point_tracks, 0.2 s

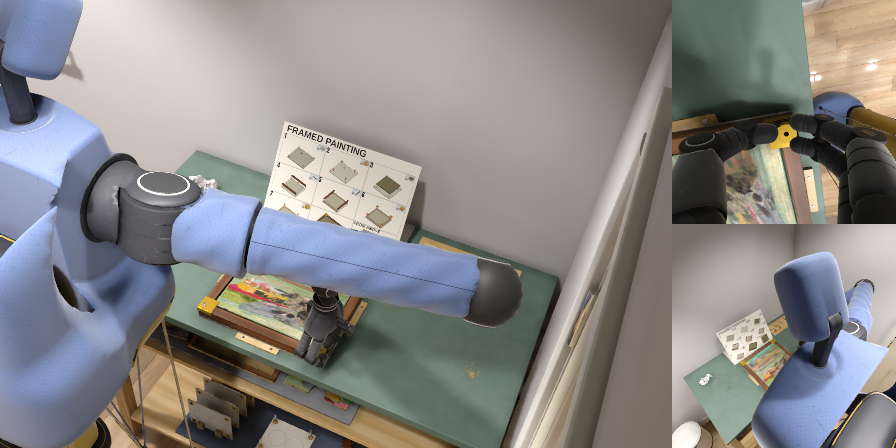R -33 314 1862, -5 72 69, -63 51 -58, 13, tips 0 -18 158, 15 16 160, -15 18 160. Base. Camera 1571, 5 -72 -70
0: (323.5, 319.9, 1.778)
1: (325.9, 346.7, 1.871)
2: (317.3, 354.8, 1.852)
3: (0.000, -0.018, 0.158)
4: (0.015, 0.016, 0.160)
5: (-0.015, 0.018, 0.160)
base: (0.000, 0.000, 0.000)

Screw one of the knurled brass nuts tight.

0: (324.0, 319.4, 1.780)
1: (325.5, 348.8, 1.867)
2: (318.2, 351.5, 1.860)
3: (0.000, -0.013, 0.156)
4: (0.015, 0.010, 0.157)
5: (-0.015, 0.010, 0.157)
base: (0.000, 0.000, 0.001)
